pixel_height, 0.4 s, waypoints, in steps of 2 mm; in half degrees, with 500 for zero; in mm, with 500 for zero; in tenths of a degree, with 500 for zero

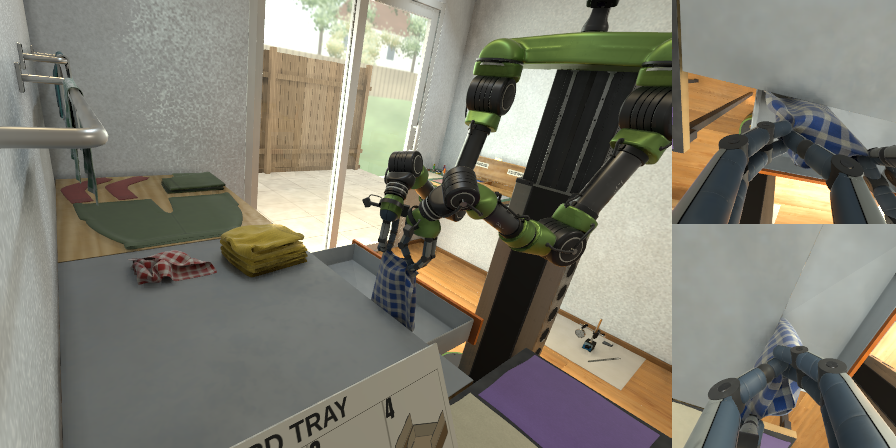R 184 395 886, 0 100 0, 40 0 92, 0, tips 0 -4 142, 12 -3 143, -12 3 146. L 248 396 798, 0 100 1, -70 0 71, 0, tips 0 8 143, 12 -1 145, -12 -1 145. Base. Camera 1382, 4 36 93, 99 -12 0

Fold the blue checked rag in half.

R383246494500500500501t500524484i500484490m500477486 L413264493t500473483i500521487m500522486 B502500500
